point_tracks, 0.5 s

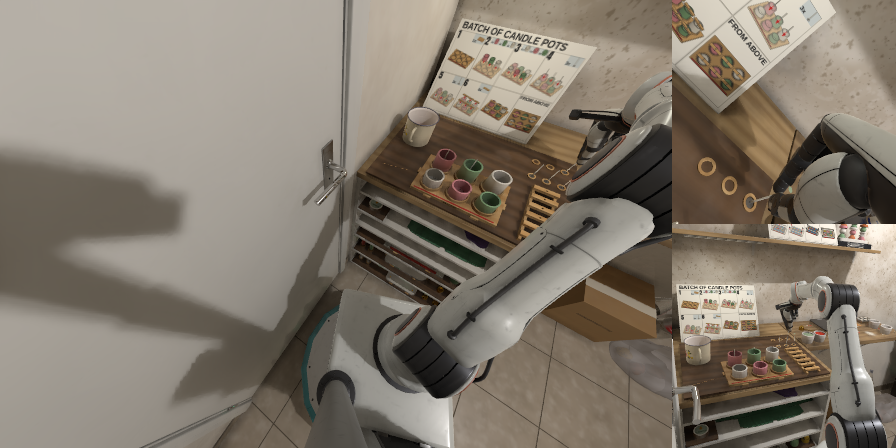R 779 -212 704, 26 56 79, 56 -75 35, 0, tips 21 54 177, 23 77 179, 9 62 105, -14 57 94, -30 55 84. Camera 578, 0 -51 -86
0: (609.6, 120.3, 0.609)
1: (582.3, 157.5, 0.700)
2: (583.5, 153.4, 0.707)
3: (0.021, 0.054, 0.177)
4: (0.023, 0.077, 0.179)
5: (0.009, 0.062, 0.105)
6: (-0.014, 0.057, 0.094)
7: (-0.030, 0.055, 0.084)

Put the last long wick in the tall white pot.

0: (619.4, 105.8, 0.566)
1: (589.0, 147.5, 0.656)
2: (590.1, 143.2, 0.663)
3: (0.021, 0.056, 0.176)
4: (0.023, 0.073, 0.178)
5: (0.009, 0.062, 0.103)
6: (-0.014, 0.057, 0.092)
7: (-0.030, 0.056, 0.082)
